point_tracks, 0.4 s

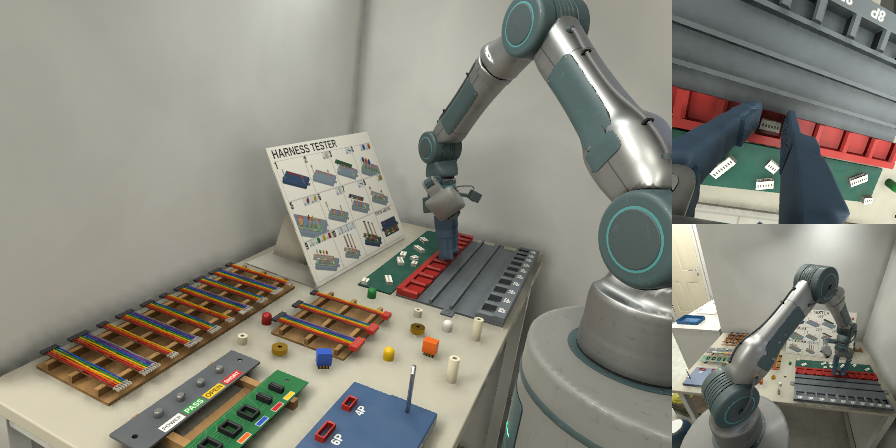R 258 70 1232, 9 99 12, -47 14 -87, 29. Base. Camera 466, 8 -95 -31
0: (442.4, 201.8, 1.218)
1: (448.5, 251.0, 1.253)
2: (442.5, 255.0, 1.211)
base: (0.000, 0.000, 0.000)

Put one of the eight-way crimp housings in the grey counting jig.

0: (428.1, 191.5, 1.236)
1: (436.6, 237.1, 1.288)
2: (439.0, 243.3, 1.231)
